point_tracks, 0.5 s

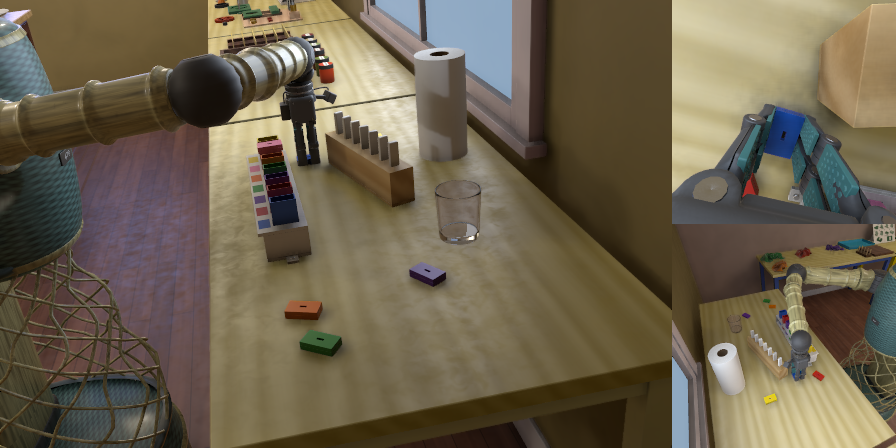R -66 -165 1643, 11 89 45, 12 43 -89, 30. Camera 604, -11 -89 -45
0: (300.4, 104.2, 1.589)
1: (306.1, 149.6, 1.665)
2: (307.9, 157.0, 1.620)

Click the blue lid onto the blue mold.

0: (299.4, 96.9, 1.580)
1: (305.4, 143.6, 1.651)
2: (306.9, 149.4, 1.615)
